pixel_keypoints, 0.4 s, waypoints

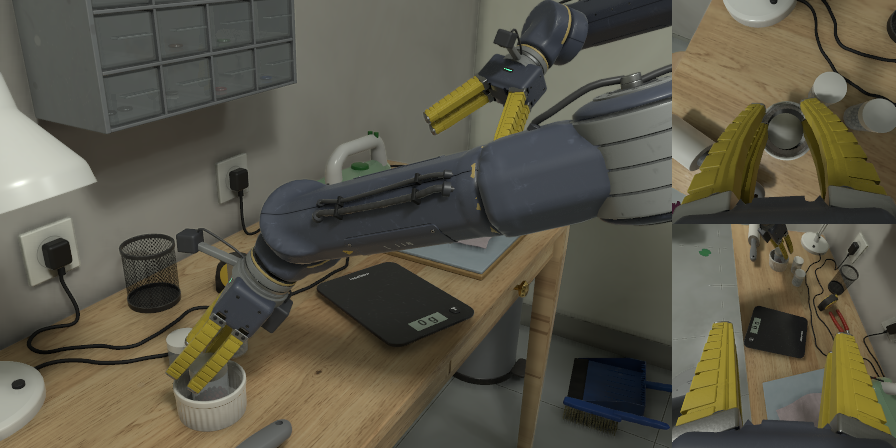R 194 -128 979, -65 75 -15, -63 -42 65, 110. L -175 170 784, -60 70 38, 12 -40 91, 43. Camera 537, -1 -92 -40

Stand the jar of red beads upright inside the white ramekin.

R671292500 L411612502365687499350728505
